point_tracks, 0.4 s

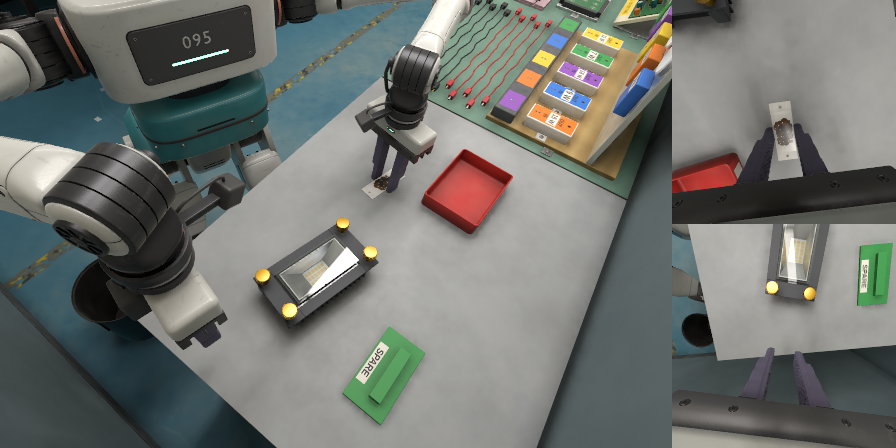R -170 124 473, -7 55 84, 64 67 -38, 32. L 102 -93 788, -7 54 84, -66 -66 37, 33. Base. Camera 613, 7 -55 -84
0: (172.1, 282.6, 0.373)
1: (189.6, 306.5, 0.483)
2: (210.5, 338.5, 0.463)
10: (395.6, 136.2, 0.688)
11: (374.9, 170.8, 0.798)
12: (392.8, 186.4, 0.779)
base: (0.000, 0.000, 0.000)

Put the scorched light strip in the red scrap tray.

0: (171.9, 282.7, 0.373)
1: (189.5, 306.6, 0.483)
2: (210.3, 338.5, 0.463)
10: (398.2, 130.9, 0.677)
11: (377.8, 167.6, 0.786)
12: (394.0, 181.5, 0.769)
